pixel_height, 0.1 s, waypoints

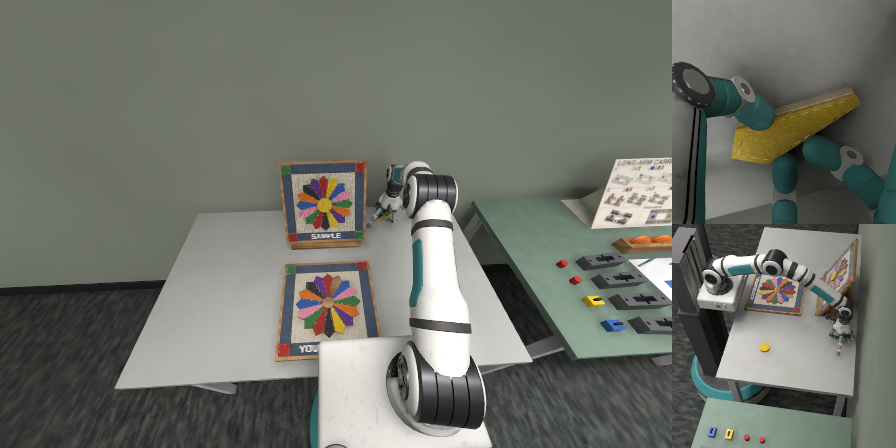R 243 789 732, 0 100 0, -28 0 96, 29, tips 0 -23 133, 109 -35 133, 12 17 132, -13 19 134, -108 -35 134. Base. Camera 798, 0 75 66, 100 0 0

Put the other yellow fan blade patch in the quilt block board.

R386214028500500500485t500503499i495501504m500499499r502497499l505502503 B500500500
